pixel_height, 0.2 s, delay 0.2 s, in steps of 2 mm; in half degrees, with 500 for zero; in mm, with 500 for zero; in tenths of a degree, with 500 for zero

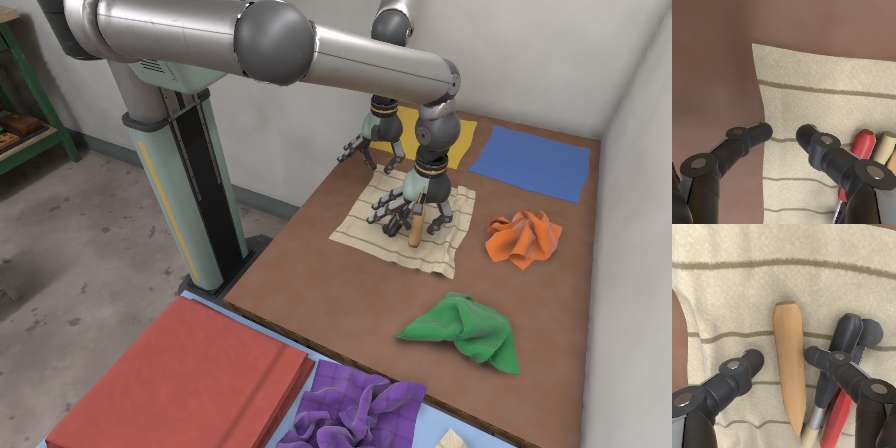R 168 599 604, 0 100 -1, -96 0 29, 31, tips 0 -25 145, 23 102 130, 0 24 146, -23 102 130. L 99 583 798, 1 100 0, 89 -1 -45, 18, tips 0 19 145, 23 -102 129, 0 -17 147, -23 -98 133. Base. Camera 1429, -1 70 71, 100 2 0

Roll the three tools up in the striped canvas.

R418227411t500501500i500500500m500499500r500500500 L379165423500500500499t500500500i500500500m500500500r500496496 B500500500
